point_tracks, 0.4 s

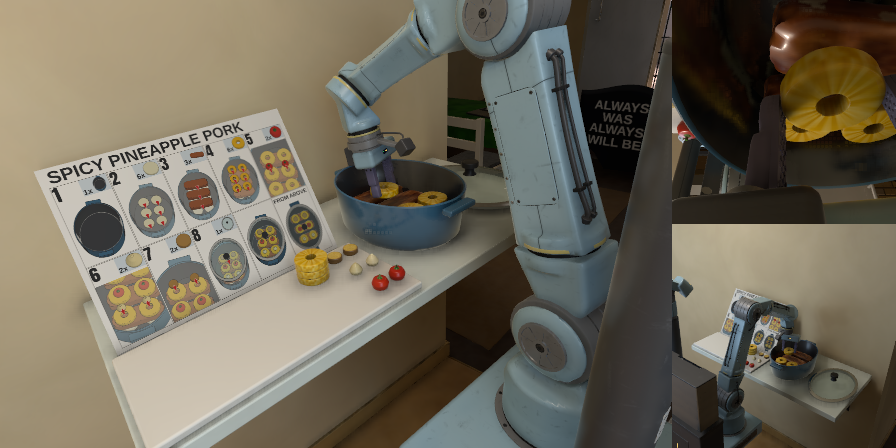R 82 -66 829, 26 90 35, 53 -44 73, 53. Camera 432, -11 -88 -46
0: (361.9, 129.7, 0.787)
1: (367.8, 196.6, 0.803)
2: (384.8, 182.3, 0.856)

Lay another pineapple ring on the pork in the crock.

0: (363.1, 144.5, 0.800)
1: (369.2, 209.7, 0.817)
2: (385.2, 195.4, 0.868)
